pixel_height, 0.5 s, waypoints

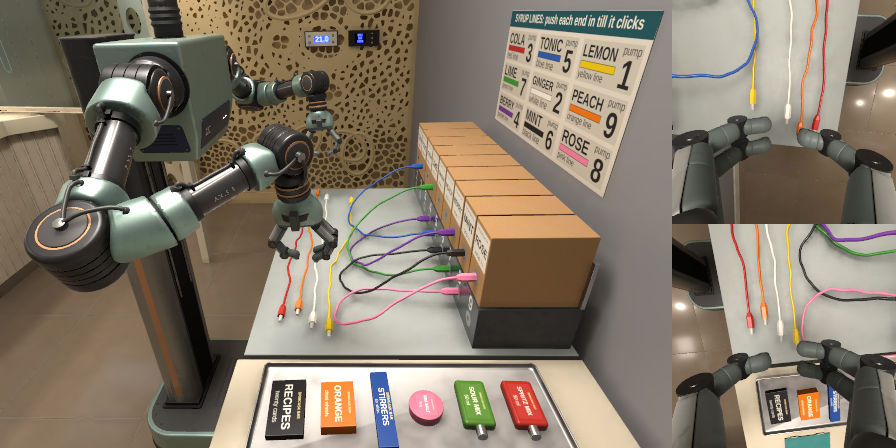R -69 424 649, 8 99 15, 100 -7 -6, 24, tips 0 -21 129, 12 20 131, -12 20 131. L -52 426 1272, 8 98 -16, -100 9 1, 24, tips 0 22 129, 12 -20 131, -12 -20 130. Base. Camera 592, -1 47 88, 100 3 0

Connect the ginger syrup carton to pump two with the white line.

R306259166501500501501t500500500i500500500m500500500 L323155167501500500501t500500500i500500500m500500500 B500512500
